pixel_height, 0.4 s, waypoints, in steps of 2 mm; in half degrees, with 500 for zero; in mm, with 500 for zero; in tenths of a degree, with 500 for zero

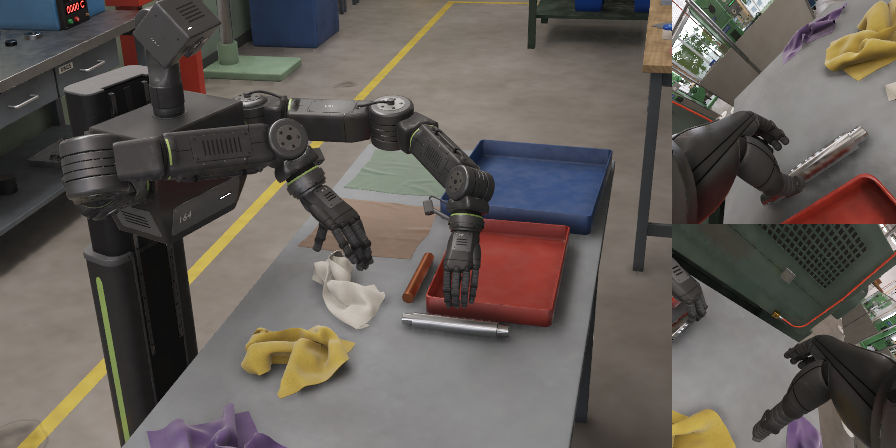R -26 690 1354, 0 100 0, 82 0 -58, 81, tips 13 -10 103, 18 89 104, 3 90 105, -11 90 102, -24 88 86. L 173 860 1500, -1 100 0, 26 0 96, 45, tips 13 -11 105, 18 -69 106, 4 -69 105, -10 -70 102, -23 -71 92. Base. Camera 1757, -2 43 90, 100 5 0

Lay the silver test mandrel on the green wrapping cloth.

R341252533500500500500 L453300443500506499501t500501500i500500500m500500500r500500500 B500500500
